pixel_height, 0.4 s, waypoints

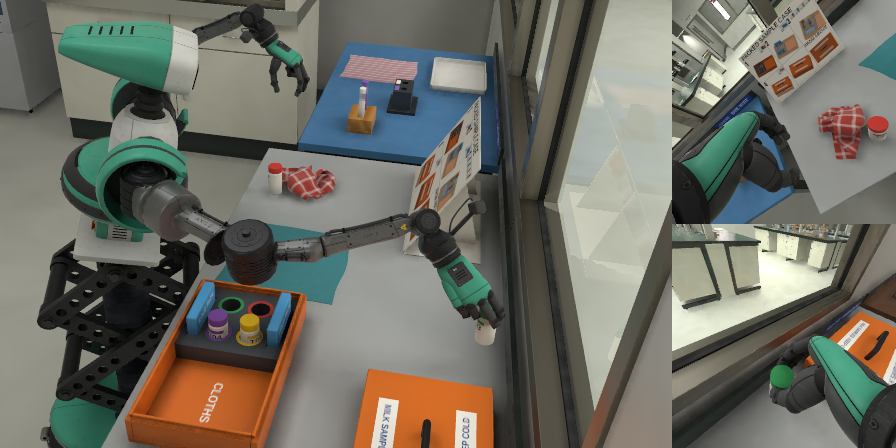R 337 876 1037, 48 86 17, 34 0 -94, 30, tips 16 23 124, 24 67 125, 6 69 125, -10 41 57, -22 41 52. L -103 777 1854, 1 100 0, -97 1 24, 46, tips 15 -16 124, 24 -77 125, 6 -77 125, -10 -41 66, -21 -39 60. Base. Camera 1014, 2 55 83, 100 -4 0

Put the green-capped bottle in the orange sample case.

R471285192500483500485t502521494i498489497m500488496r499501499l500501499 L287089237500500500501t500500500m500500500r500500500l501500499 B500500500
